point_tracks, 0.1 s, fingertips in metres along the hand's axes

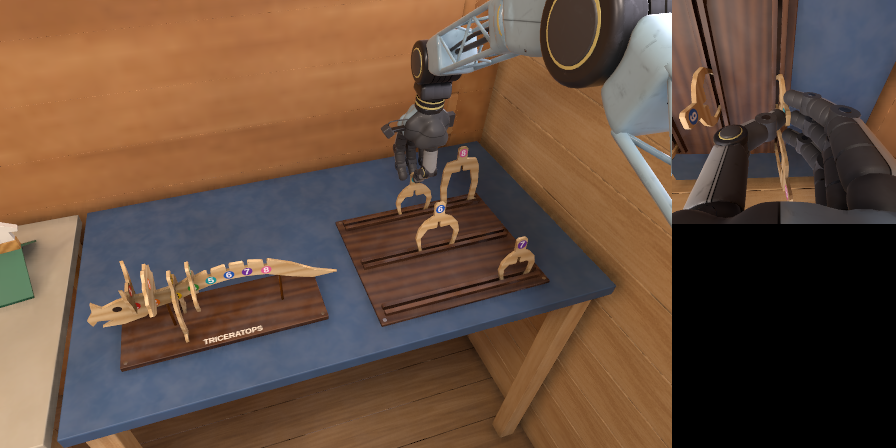R 190 -121 1092, -1 69 72, -30 -69 66, 2, tips 0 -9 175, 30 8 177, 0 16 179, -30 9 177. Camera 778, -1 -73 -68
0: (423.6, 128.7, 1.006)
1: (417.8, 174.4, 1.085)
2: (414.0, 168.7, 1.099)
3 thumb: (0.000, -0.009, 0.175)
4 index: (0.030, 0.008, 0.177)
5 middle: (0.000, 0.016, 0.179)
6 ring: (-0.030, 0.009, 0.177)

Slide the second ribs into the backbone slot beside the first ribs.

0: (423.8, 126.6, 1.003)
1: (417.8, 172.4, 1.083)
2: (414.3, 167.1, 1.096)
3 thumb: (0.000, 0.001, 0.171)
4 index: (0.030, 0.006, 0.176)
5 middle: (0.000, 0.008, 0.176)
6 ring: (-0.030, 0.005, 0.176)
